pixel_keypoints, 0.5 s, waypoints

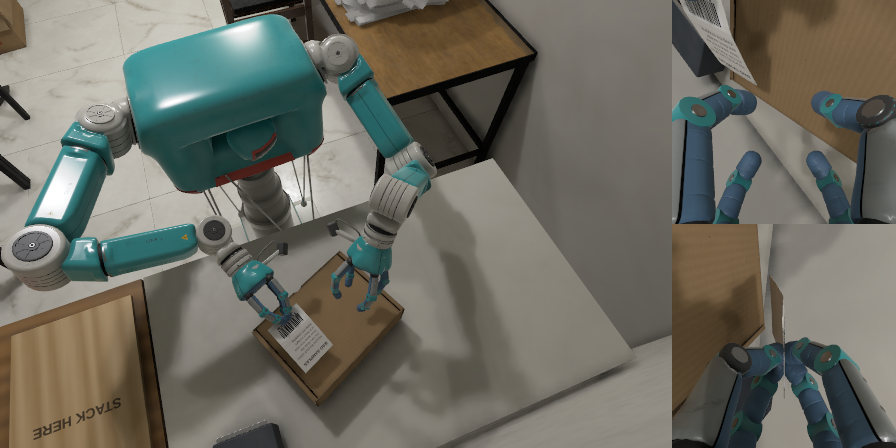R -102 183 790, 66 75 -5, -37 26 -89, 0, tips 0 -6 122, 6 0 122, 0 6 122, -5 0 123. L 37 137 793, -29 85 44, -30 -52 80, 56, tips 0 35 123, 34 0 123, 0 -35 123, -35 0 123. Base. Camera 944, -3 -48 -88

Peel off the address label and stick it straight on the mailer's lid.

R433555563473615564468621565t500520485i473500478m500472478r529500476 L509587500486637503497682497i500500499m500500500r500500500 B500500500
